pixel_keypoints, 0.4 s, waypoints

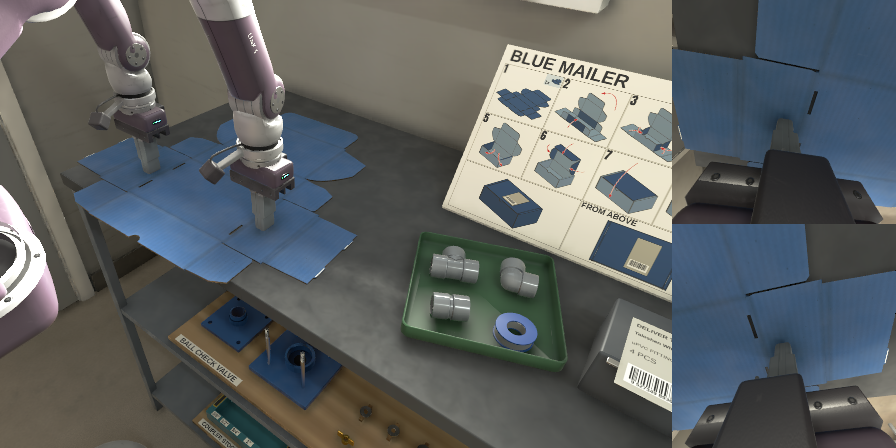R -122 -6 795, -4 79 62, 82 38 -43, 0. L -365 -116 919, -4 79 62, 83 37 -42, 0. Base. Camera 505, 4 -79 -62

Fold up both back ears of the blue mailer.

R440409500438496500447503499 L318330503334416503327411503 B500500500
